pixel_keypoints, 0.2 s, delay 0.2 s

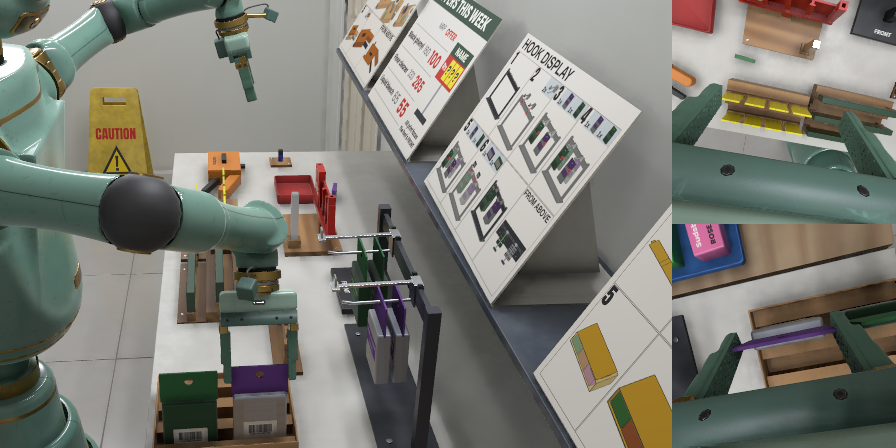R -112 219 1201, 2 100 2, -99 3 -15, 83. L -183 -290 1728, 21 87 45, 14 43 -89, 110. Base. Camera 856, 4 -90 -43

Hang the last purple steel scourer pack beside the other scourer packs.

R421572490457691489389697490 L398213500
